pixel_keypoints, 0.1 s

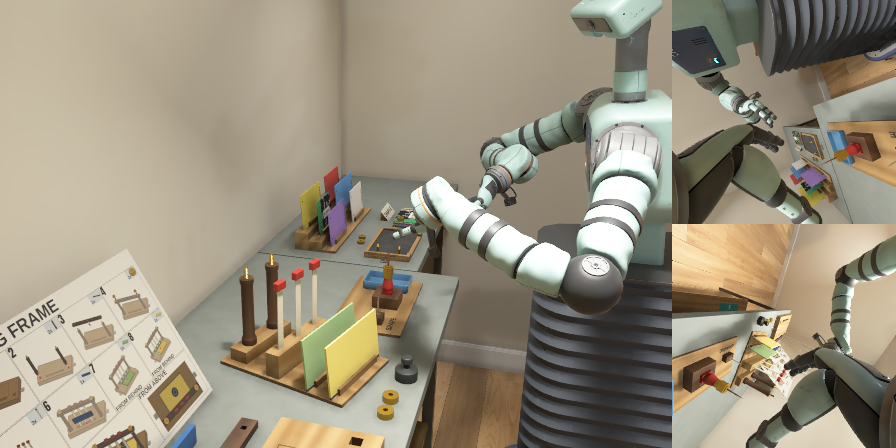R 266 -24 1494, -88 41 24, -10 33 -94, 81, tips 13 -10 103, 18 89 104, 3 90 105. L 156 12 1342, -54 33 77, -75 22 -62, 81, tips 13 10 103, 18 -89 104, 3 -90 105. Base. Camera 695, 0 -94 -33

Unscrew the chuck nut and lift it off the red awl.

R665450500t500502501i500498501m500498500 L614477502558516503591499502t500498501i500502501m500502500 B500500500
